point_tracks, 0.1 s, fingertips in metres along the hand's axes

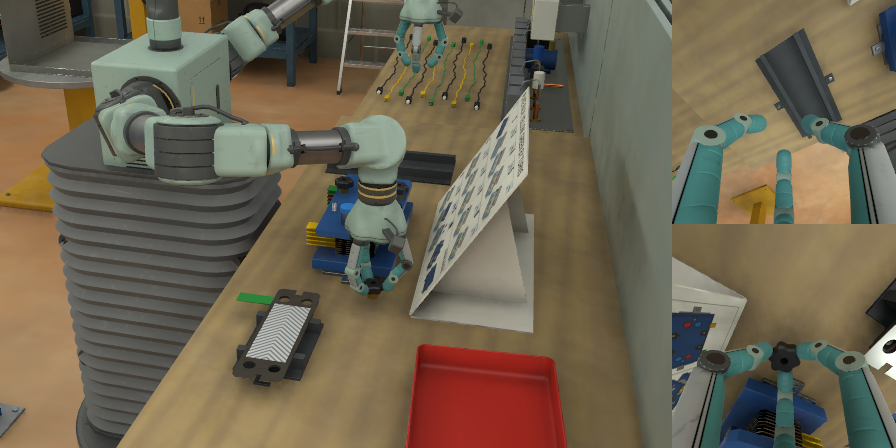R 60 93 1249, -1 89 46, -98 -11 19, 29, tips 0 -23 146, 20 12 146, -18 12 146. L 180 -353 1686, -1 89 46, -22 44 -87, 44, tips 0 30 147, 26 -15 146, -26 -15 146. Base. Camera 692, 1 -89 -46
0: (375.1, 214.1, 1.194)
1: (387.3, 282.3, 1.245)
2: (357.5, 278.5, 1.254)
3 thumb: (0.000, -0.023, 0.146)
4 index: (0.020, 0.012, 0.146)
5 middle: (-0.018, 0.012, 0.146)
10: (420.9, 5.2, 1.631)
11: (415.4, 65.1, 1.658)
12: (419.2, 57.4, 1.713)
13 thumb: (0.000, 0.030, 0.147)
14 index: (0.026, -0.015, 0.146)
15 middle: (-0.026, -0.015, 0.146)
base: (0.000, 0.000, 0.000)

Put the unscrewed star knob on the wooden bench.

0: (374.9, 221.2, 1.200)
1: (382.6, 288.2, 1.252)
2: (362.2, 285.6, 1.258)
3 thumb: (0.000, -0.011, 0.141)
4 index: (0.003, 0.004, 0.138)
5 middle: (-0.001, 0.003, 0.138)
10: (420.8, 5.2, 1.631)
11: (415.3, 65.0, 1.658)
12: (419.2, 57.4, 1.714)
14 index: (0.026, -0.015, 0.147)
15 middle: (-0.025, -0.015, 0.147)
